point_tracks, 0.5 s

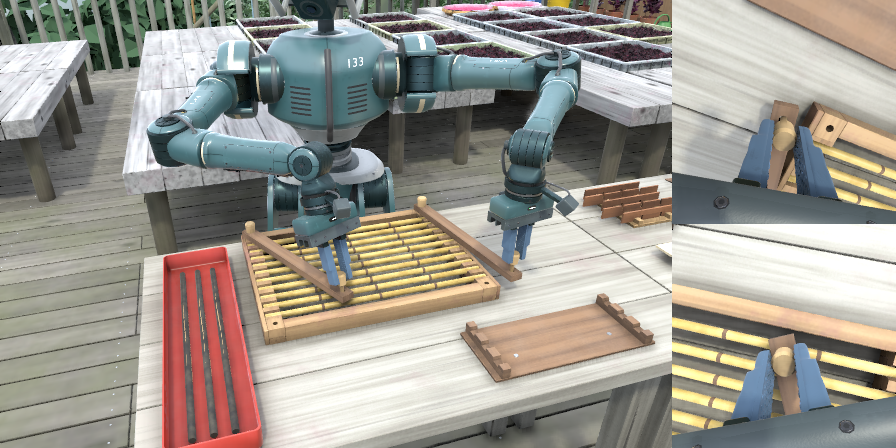R 7 91 962, 24 95 22, -76 32 -56, 20. L 334 56 1011, 2 88 47, -90 22 -37, 20. Base. Camera 1429, -2 -88 -48
0: (322.4, 210.0, 0.935)
1: (347.1, 269.8, 0.973)
2: (330.2, 278.2, 0.951)
10: (522.1, 194.8, 0.955)
11: (504.9, 255.4, 1.004)
12: (521.4, 250.3, 1.019)
base: (0.000, 0.000, 0.000)

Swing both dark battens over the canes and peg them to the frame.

0: (297.9, 219.5, 0.916)
1: (317.3, 284.8, 0.940)
2: (307.0, 288.2, 0.931)
10: (514.8, 196.2, 0.949)
11: (501.8, 255.7, 1.002)
12: (510.6, 253.4, 1.009)
